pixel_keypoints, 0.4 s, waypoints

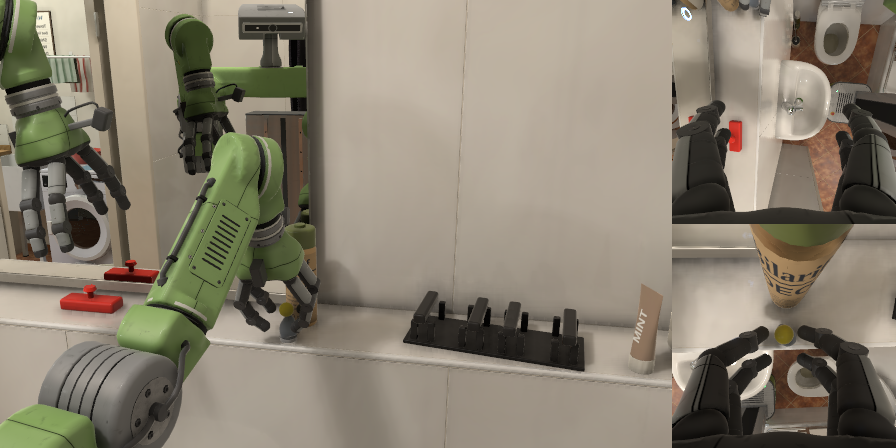R -78 132 884, 12 80 59, 98 1 -21, 31, tips 18 -24 147, 18 23 146, -18 23 146, -18 -23 146. L -331 -2 798, 25 91 32, -14 36 -92, 126, tips 18 74 147, 18 -74 147, -18 -74 147, -18 74 147. Camera 1626, -1 -96 -27

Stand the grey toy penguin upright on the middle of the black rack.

R431539500434632498459635501t500506500i500495500m500495500r500505500 L214365500218528500276469500
